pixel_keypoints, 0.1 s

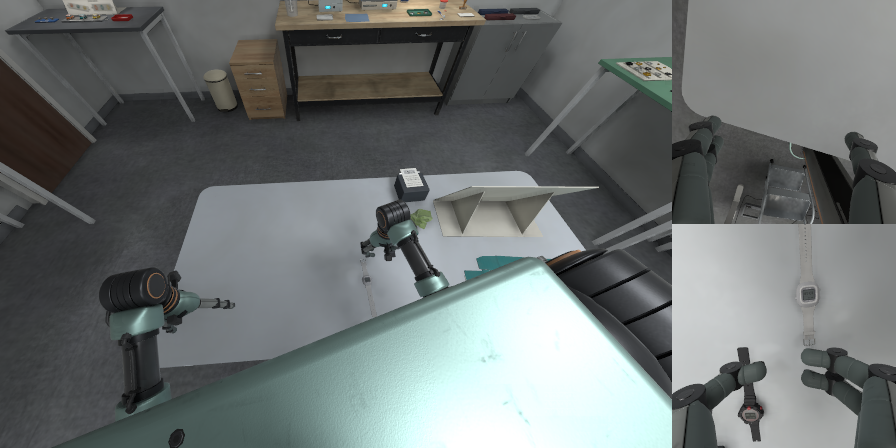R 152 102 799, 0 54 84, -100 7 -4, 32, tips 0 -25 129, 12 24 131, -12 24 131. L -362 245 603, 0 54 84, 94 -29 18, 126, tips 0 75 145, 12 -74 147, -12 -74 147. Base. Head -20 57. Camera 824, 0 -54 -84

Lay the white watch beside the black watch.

R541540466541560471530563470t500500500i500500500m500500500 L339618500 B500500500
